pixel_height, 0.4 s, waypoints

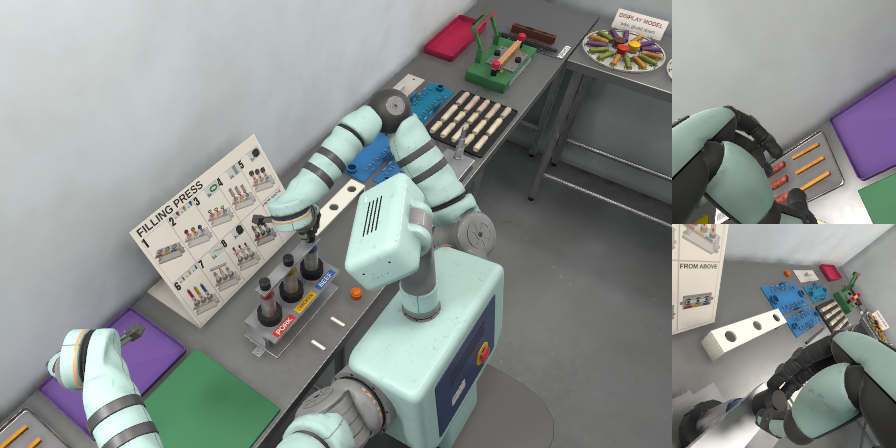R -62 948 820, 3 100 0, 35 -1 94, 17, tips 13 24 104, 20 53 105, 5 53 105. L -416 846 405, 0 100 0, 94 0 -35, 21, tips 14 -16 90, 14 -62 92, 5 -37 63. Base. Camera 1181, 0 75 67, 100 0 0

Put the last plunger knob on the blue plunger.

R308233228500500500485t501516495i499493498m500491496 L083383334500500500499t500500501m500500500 B500500500
